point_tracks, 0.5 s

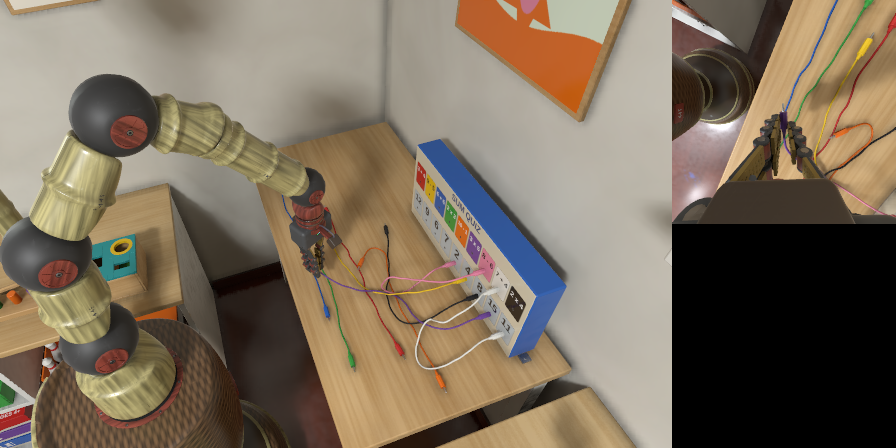R -51 107 1158, 4 66 75, 69 -56 46, 11. Camera 989, -6 -69 -72
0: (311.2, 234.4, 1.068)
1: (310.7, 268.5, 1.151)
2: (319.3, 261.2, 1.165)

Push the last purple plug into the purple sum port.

0: (332.7, 236.9, 1.000)
1: (331.8, 270.0, 1.088)
2: (339.9, 268.2, 1.090)
